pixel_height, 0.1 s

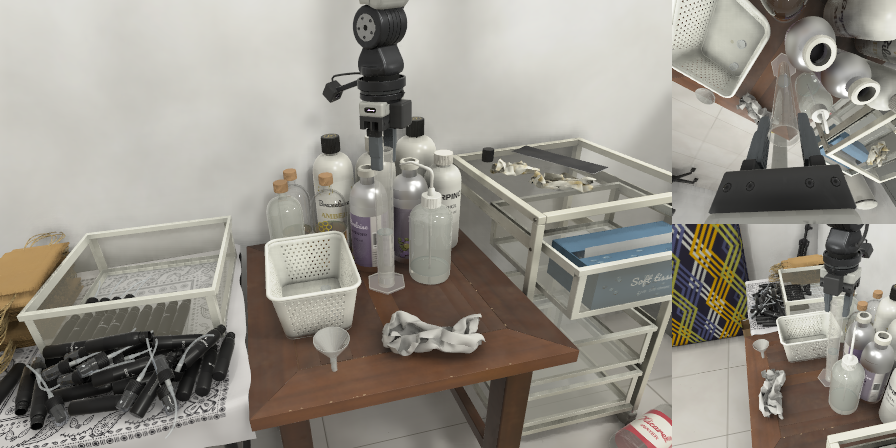R 57 224 650, 0 100 0, 56 0 83, 31. Camera 460, -3 46 89, 100 8 0

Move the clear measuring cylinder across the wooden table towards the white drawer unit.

R382151246500500500490
